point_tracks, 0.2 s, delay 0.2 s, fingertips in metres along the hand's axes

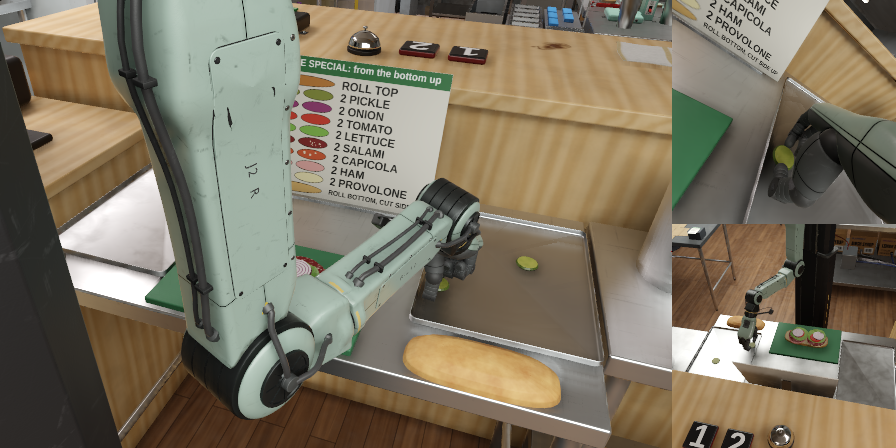R 180 109 940, -4 83 55, 47 -47 75, 17, tips 22 31 129, 23 82 131, 8 52 88, -13 49 79. Base. Camera 609, 4 -84 -54
0: (447.5, 228.7, 0.874)
1: (433.6, 290.9, 0.926)
2: (440.5, 279.1, 0.954)
3 thumb: (0.022, 0.031, 0.129)
4 index: (0.023, 0.082, 0.131)
5 middle: (0.008, 0.052, 0.088)
6 ring: (-0.013, 0.049, 0.079)
base: (0.000, 0.000, 0.000)

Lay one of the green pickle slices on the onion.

0: (441.5, 205.6, 0.851)
1: (427.6, 270.7, 0.903)
2: (434.8, 259.3, 0.930)
4 index: (0.023, 0.081, 0.130)
5 middle: (0.008, 0.052, 0.090)
6 ring: (-0.013, 0.048, 0.080)
